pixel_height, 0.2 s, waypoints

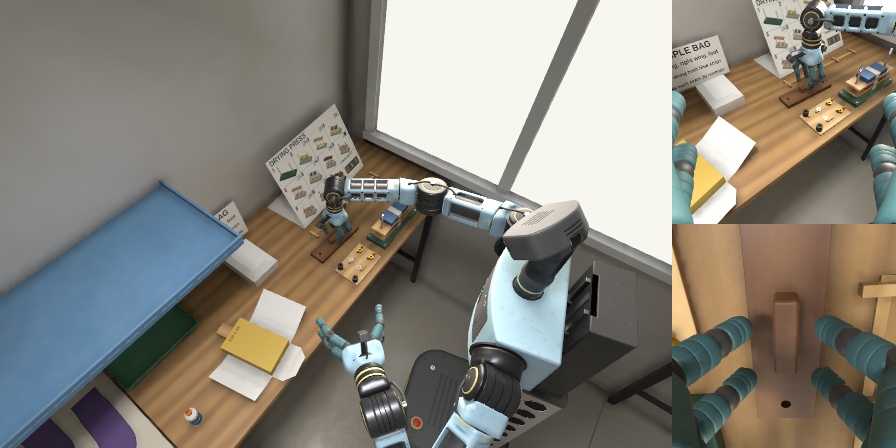R -18 1168 890, 0 100 -1, -76 1 65, 35, tips 19 -26 131, 19 26 131, -19 26 131, -19 -26 131. L 21 828 381, -23 32 92, 97 1 24, 112, tips 19 66 131, 19 -66 131, -19 -66 131, -19 66 131. Base. Camera 1231, -1 78 62, 100 1 0

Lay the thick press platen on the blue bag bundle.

R334232059500500500499t500500499i500500500m500501500r500500500 L350321403500500500500 B500500500
